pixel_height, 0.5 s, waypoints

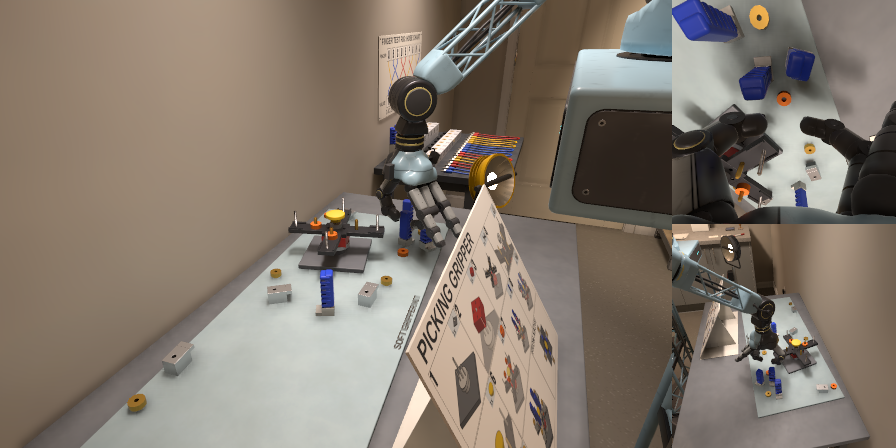R 143 413 866, -2 100 0, 62 1 -79, 37, tips 0 -31 158, 30 125 157, 0 29 160, -30 123 159. Camera 505, -2 43 90, 100 4 0

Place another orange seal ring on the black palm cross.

R402254009500500498501t500500500i500499500m500500500r500502498
